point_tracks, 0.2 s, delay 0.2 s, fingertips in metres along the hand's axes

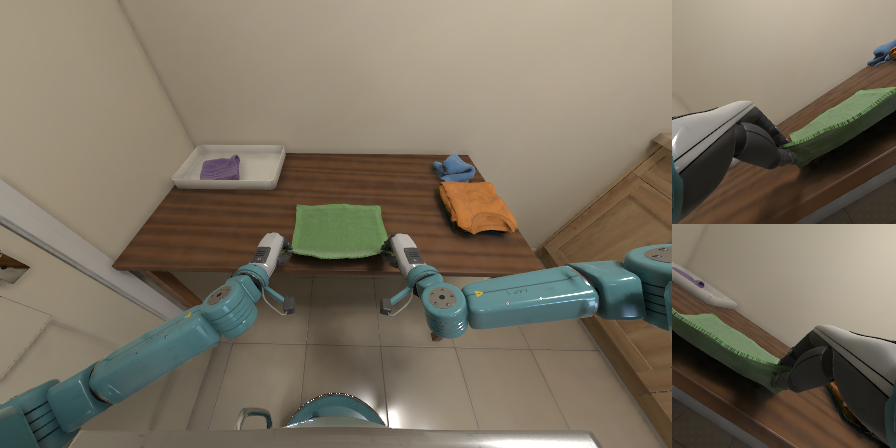R 128 72 578, -20 16 97, 0 -99 16, 0, tips 14 37 126, 20 51 126, 3 53 127. L -122 69 578, 21 15 97, 0 99 -15, 0, tips 13 -37 126, 17 -51 125, 4 -50 126. Base. Head 0 49. Camera 1353, 0 -66 -75
0: (408.8, 248.6, 0.462)
1: (384.8, 254.7, 0.576)
2: (384.5, 246.9, 0.580)
3 thumb: (0.014, 0.037, 0.126)
4 index: (0.020, 0.051, 0.126)
5 middle: (0.003, 0.053, 0.127)
10: (263.8, 247.8, 0.462)
11: (287.6, 253.5, 0.577)
12: (287.9, 245.7, 0.580)
13 thumb: (0.013, -0.037, 0.126)
14 index: (0.017, -0.051, 0.125)
15 middle: (0.004, -0.050, 0.126)
base: (0.000, 0.000, 0.000)
head: (-0.001, 0.849)

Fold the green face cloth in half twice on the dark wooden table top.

0: (407.5, 221.5, 0.470)
1: (384.9, 243.6, 0.574)
2: (384.2, 236.3, 0.582)
3 thumb: (0.017, 0.063, 0.116)
4 index: (0.019, 0.036, 0.119)
5 middle: (0.004, 0.043, 0.122)
10: (264.9, 221.0, 0.471)
11: (287.3, 243.0, 0.575)
12: (288.0, 235.6, 0.582)
13 thumb: (0.017, -0.063, 0.116)
14 index: (0.020, -0.034, 0.119)
15 middle: (0.005, -0.043, 0.122)
head: (0.001, 0.850)
